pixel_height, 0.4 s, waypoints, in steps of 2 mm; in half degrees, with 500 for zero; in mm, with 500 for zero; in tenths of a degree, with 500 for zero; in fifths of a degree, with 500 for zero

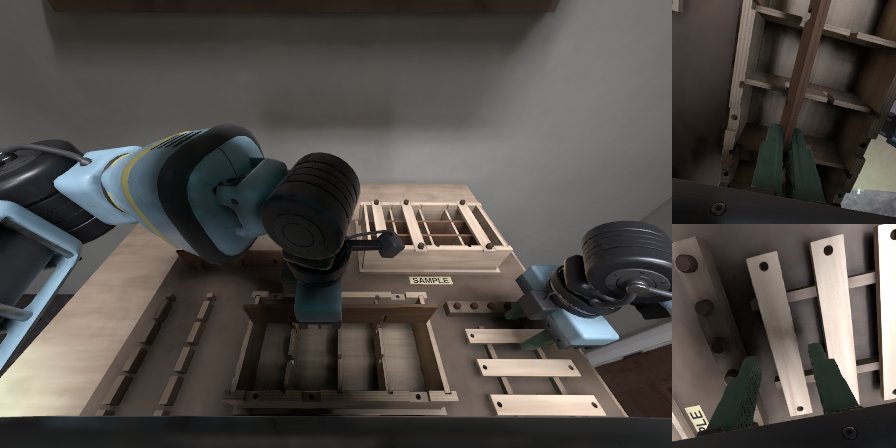R 336 420 153, 0 100 0, 0 0 -100, 42. L -18 334 150, 0 100 0, 0 0 -100, 5. Base. Head 0 45. Camera 1369, 0 71 71, 100 0 0

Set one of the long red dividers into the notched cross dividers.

R521328474 L323310514500500500495 B500500500 E501500
